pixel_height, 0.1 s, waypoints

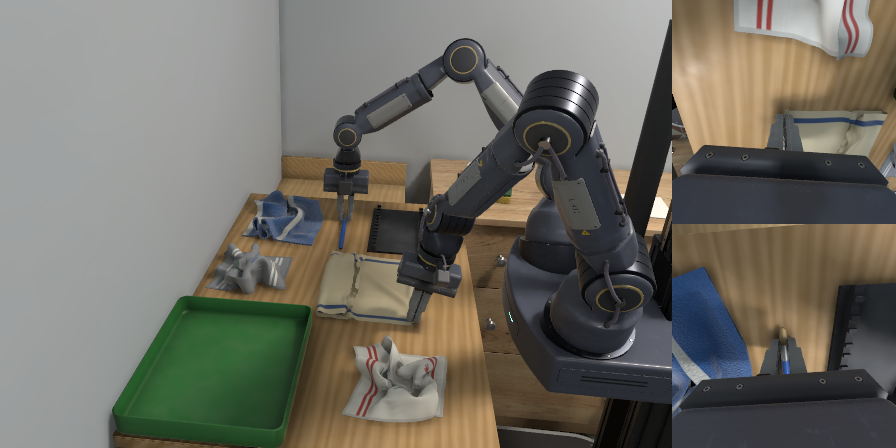R 39 691 1402, 0 100 0, 100 0 -8, 12. L 166 687 966, -21 98 3, -97 -21 13, 2. Base. Camera 706, 1 46 89, 100 -2 0

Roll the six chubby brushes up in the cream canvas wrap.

R349216014500500500495 L413314019500500501498 B500500500
